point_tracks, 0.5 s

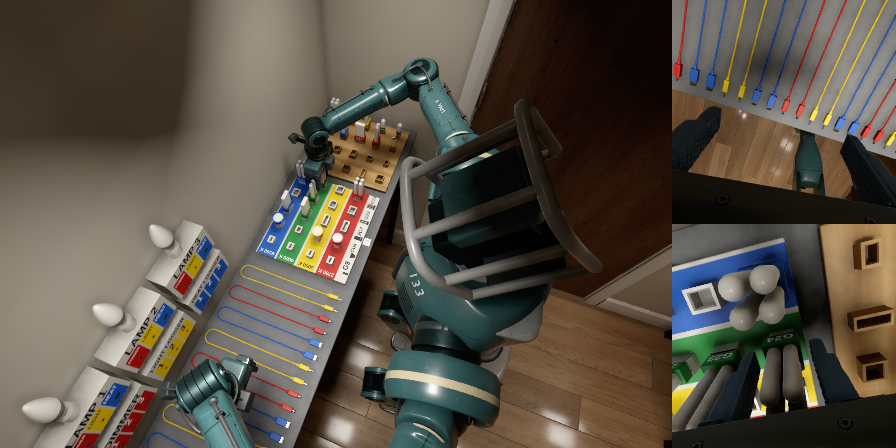R -46 -140 1208, 4 48 87, 37 -82 44, 47. L -183 337 750, 4 48 87, 27 -85 46, 110. Base. Camera 1045, -4 -48 -87
0: (316.7, 152.4, 1.103)
1: (315.6, 185.8, 1.193)
2: (324.1, 169.2, 1.222)
10: (220.8, 392.6, 0.645)
11: (251.6, 364.8, 0.780)
12: (225.8, 436.6, 0.720)
base: (0.000, 0.000, 0.000)

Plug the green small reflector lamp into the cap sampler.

0: (314.0, 124.3, 1.032)
1: (313.1, 162.1, 1.123)
2: (322.1, 145.1, 1.152)
10: (220.9, 392.7, 0.645)
11: (251.7, 364.9, 0.780)
12: (225.9, 436.7, 0.720)
